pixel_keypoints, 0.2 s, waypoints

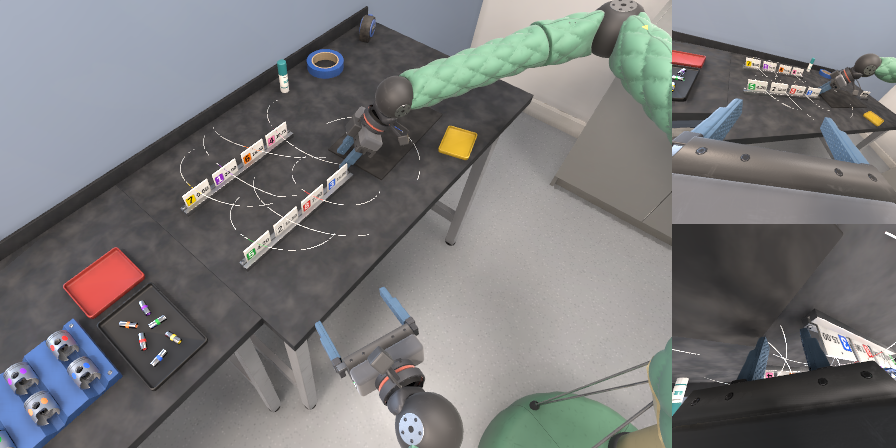R 19 -166 1086, -53 53 67, 9 81 -57, 44. L 30 146 715, -44 -59 67, 88 -43 20, 110. Camera 826, -1 -57 -82

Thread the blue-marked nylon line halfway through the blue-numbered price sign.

R535350497505385497508413497 L556720500
